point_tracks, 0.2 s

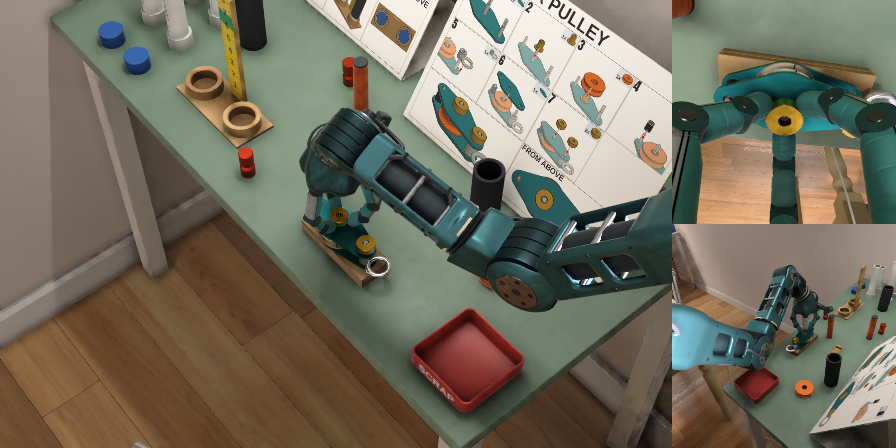R 4 -13 1575, 4 61 79, 29 75 -59, 21, tips 0 -18 151, 17 10 152, -16 10 152. Base. Camera 1316, -3 -60 -80
0: (334.9, 158.3, 1.480)
1: (333.9, 203.2, 1.587)
2: (342.4, 225.1, 1.563)
3: (0.000, -0.018, 0.151)
4: (0.017, 0.010, 0.152)
5: (-0.016, 0.010, 0.152)
base: (0.000, 0.000, 0.000)

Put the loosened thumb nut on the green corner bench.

0: (336.3, 157.6, 1.479)
1: (333.3, 207.2, 1.582)
2: (343.9, 219.5, 1.568)
3: (0.000, -0.010, 0.148)
4: (0.005, 0.002, 0.146)
5: (-0.005, 0.002, 0.146)
